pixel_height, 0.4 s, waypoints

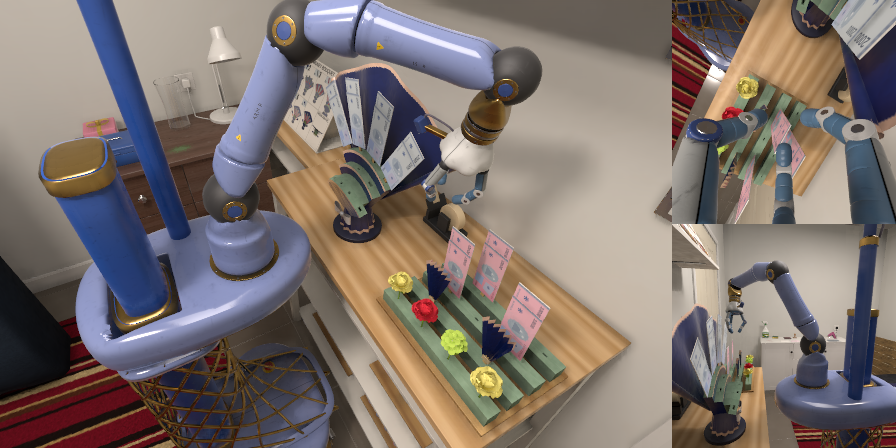R 200 420 581, -13 95 28, 88 -1 47, 40, tips 0 -28 147, 24 14 146, -24 14 147. Base. Camera 754, -1 65 76, 100 2 0

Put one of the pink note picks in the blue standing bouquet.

R471222262503501504500t500500500i500500500m500500500 B500500500
